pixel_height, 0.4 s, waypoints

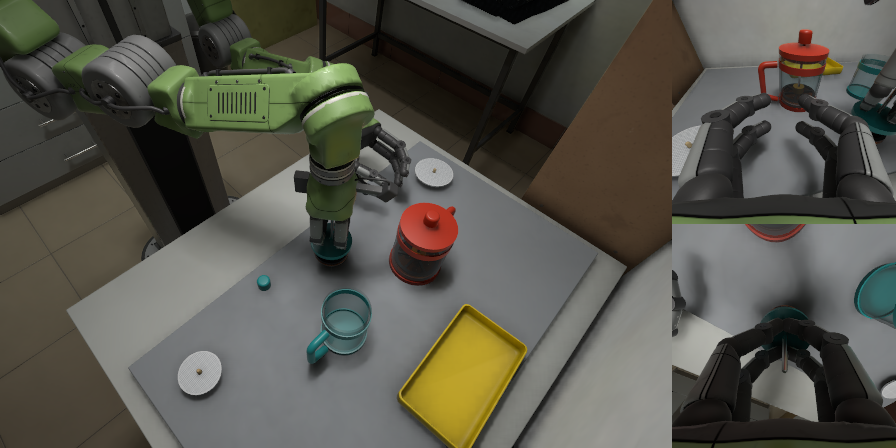R 12 526 360, 3 100 -1, -15 0 -99, 0, tips 18 -6 145, 18 5 145, -18 4 145, -18 -7 145. L 114 514 471, 53 23 -81, -84 0 -55, 30, tips 18 23 147, 18 -23 147, -18 -23 147, -18 23 147. Base. Camera 600, 3 81 59, 100 -4 0

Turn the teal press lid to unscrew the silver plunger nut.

R329241050500420504501t500502501i500499501m500501502r500502502 L389180086500500500500t500500500i500500500m500500500r500501500 B500500500
